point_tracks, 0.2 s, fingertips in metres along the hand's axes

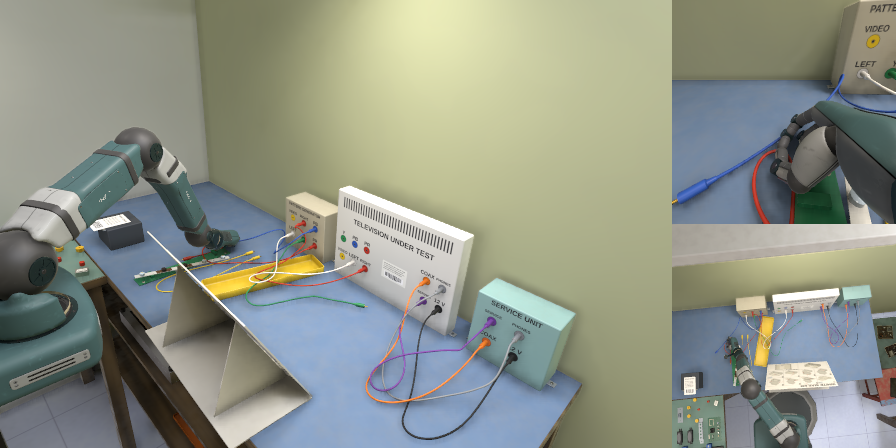R -388 75 1473, -40 39 83, 85 -19 50, 0, tips 19 39 106, 21 52 109, 7 45 63. Base. Camera 720, 5 -90 -43
0: (228.7, 231.8, 1.374)
1: (219.2, 245.5, 1.468)
2: (224.9, 244.3, 1.478)
3 thumb: (0.019, 0.039, 0.106)
4 index: (0.021, 0.052, 0.109)
5 middle: (0.007, 0.045, 0.063)
base: (0.000, 0.000, 0.000)

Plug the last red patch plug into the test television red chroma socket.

0: (228.4, 230.2, 1.372)
1: (218.9, 244.0, 1.467)
2: (224.6, 242.8, 1.477)
3 thumb: (0.019, 0.045, 0.104)
4 index: (0.020, 0.047, 0.105)
